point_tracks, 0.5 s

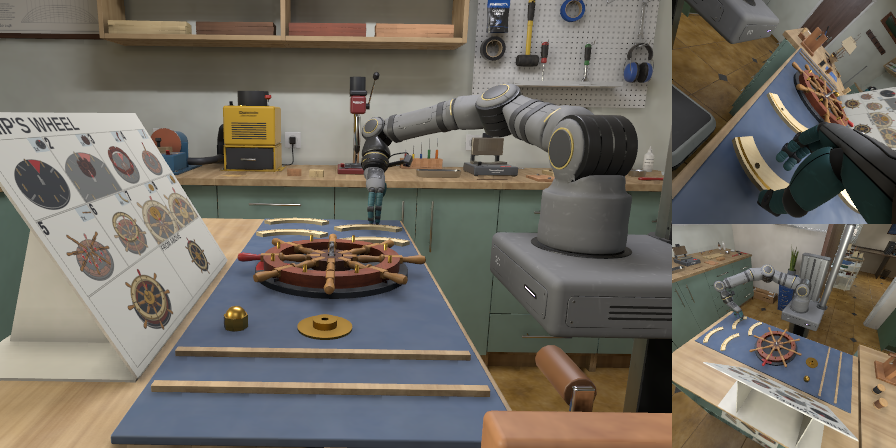R 94 -16 1165, -1 98 21, -18 20 -96, 35, tips 13 16 104, 18 63 105, 4 63 105. Base. Camera 268, 1 -98 -21
0: (377.0, 164.2, 1.141)
1: (376.7, 214.0, 1.192)
2: (374.2, 218.5, 1.139)
3: (0.013, 0.016, 0.104)
4: (0.018, 0.063, 0.105)
5: (0.004, 0.063, 0.105)
base: (0.000, 0.000, 0.000)

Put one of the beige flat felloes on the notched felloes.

0: (376.6, 170.0, 1.142)
1: (376.4, 219.4, 1.194)
2: (373.8, 224.3, 1.141)
3: (0.013, 0.015, 0.104)
